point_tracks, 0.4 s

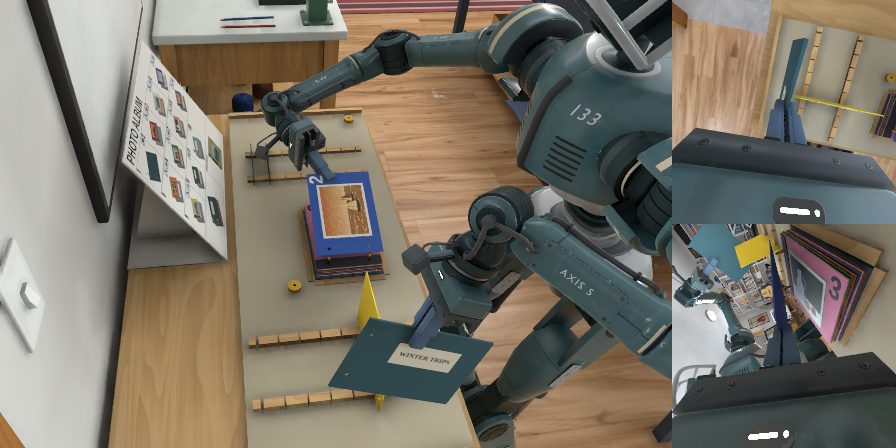R -17 -97 1212, 55 74 -38, -10 51 85, 1. L 109 150 785, -40 77 50, -16 -59 79, 3. Base. Camera 884, 5 -72 -70
0: (296.6, 135.8, 1.258)
1: (327.4, 172.8, 1.203)
2: (326.5, 178.8, 1.221)
10: (461.9, 269.6, 0.726)
11: (414.1, 329.0, 0.794)
12: (418.9, 342.0, 0.776)
base: (0.000, 0.000, 0.000)

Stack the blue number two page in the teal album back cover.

0: (295.2, 143.0, 1.255)
1: (326.5, 180.2, 1.201)
2: (325.7, 185.8, 1.218)
10: (462.0, 269.6, 0.725)
11: (414.5, 329.7, 0.793)
12: (418.7, 341.1, 0.777)
